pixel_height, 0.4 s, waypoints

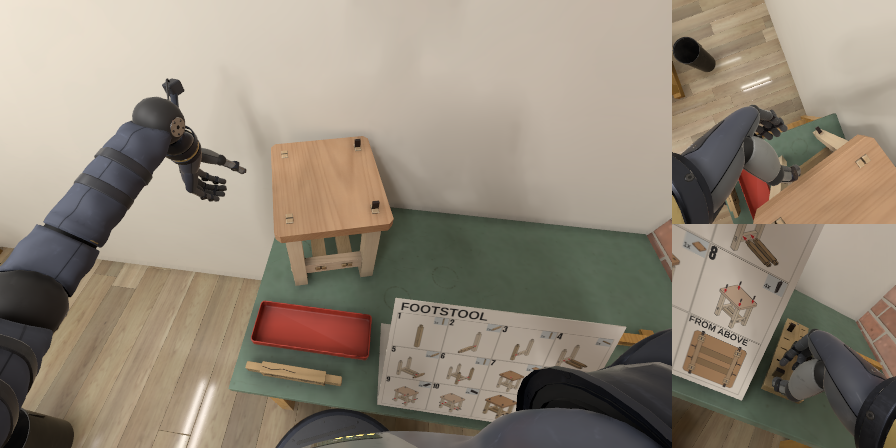R 557 793 84, -22 95 20, 17 -17 97, 10, tips 15 29 124, 15 65 125, 6 43 74, -10 40 66, -21 39 59. L -239 510 509, 63 72 30, 76 -64 -7, 58, tips 15 -10 124, 21 -84 125, 4 -83 125, -12 -84 122, -28 -86 110. Base. Head -14 54. Camera 843, 0 80 59, 100 0 0

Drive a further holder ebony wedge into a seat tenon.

R590408047500500500495t500504500i500496500m500500500r500500500l500500500 L229176333500500500499t500500500i500500500m500501500r500500500l500500500 B500500500
